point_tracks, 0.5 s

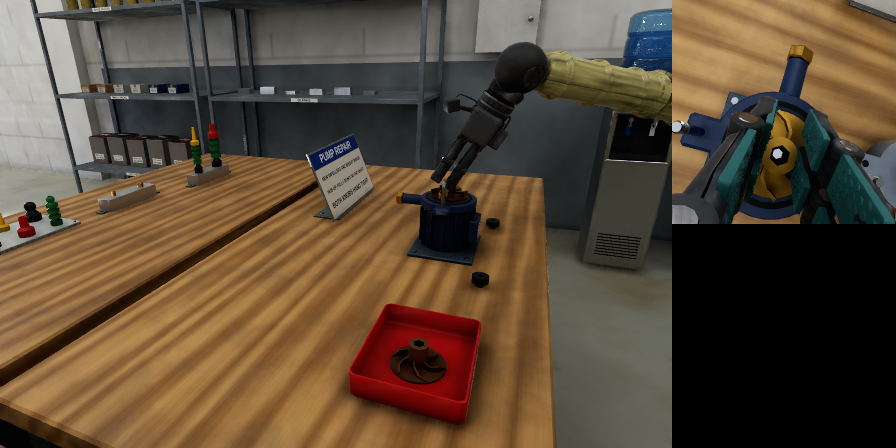R 225 -99 871, -42 75 51, 39 -36 85, 23. Camera 390, -3 -93 -36
0: (481.7, 122.7, 0.810)
1: (444.6, 177.1, 0.853)
2: (448.1, 171.6, 0.889)

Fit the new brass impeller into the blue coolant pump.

0: (481.7, 122.7, 0.811)
1: (444.2, 178.4, 0.846)
2: (449.0, 170.9, 0.897)
